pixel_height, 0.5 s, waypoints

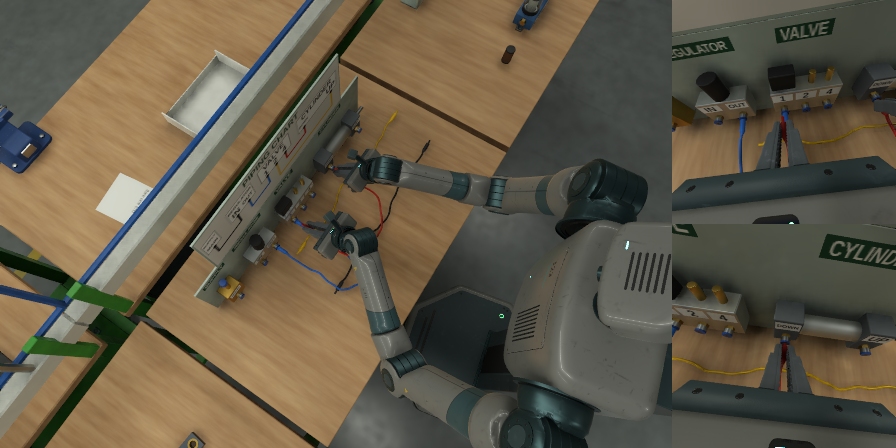R -46 1393 620, -53 78 35, 55 0 83, 10. L -136 1361 423, -58 71 39, 55 0 83, 10. Base. Camera 1467, -4 95 30, 100 4 0

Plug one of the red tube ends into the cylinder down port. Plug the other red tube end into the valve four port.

R334167074500500501496 L308226105500500500495 B500500500
